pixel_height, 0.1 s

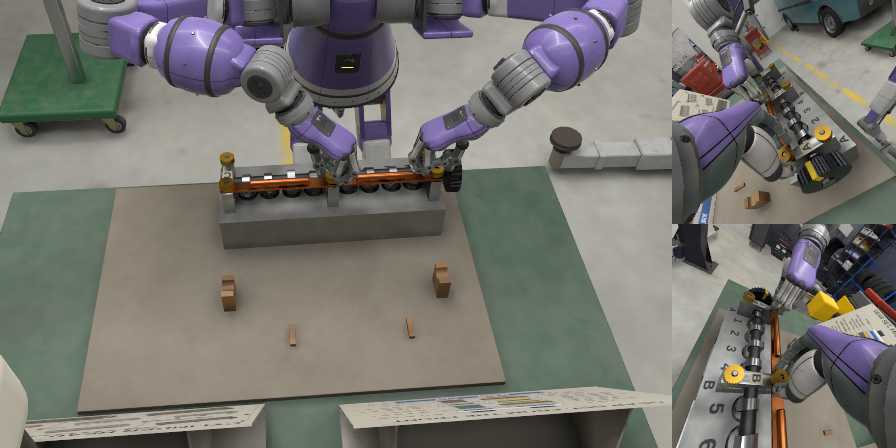R 3 841 839, -1 100 0, 95 1 -33, 18, tips 15 30 124, 24 62 126, 6 62 124, -10 43 56. L 189 840 860, 1 100 1, 100 -1 7, 29, tips 15 -25 124, 24 -69 126, 6 -69 125, -10 -40 66. Base. Camera 1001, 1 76 65, 100 -1 0

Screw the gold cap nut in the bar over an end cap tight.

R332173160500523499485t501505499i499497499m500499500r500500500 L436164161499451501494t500496500i500506500m500505500r500500500
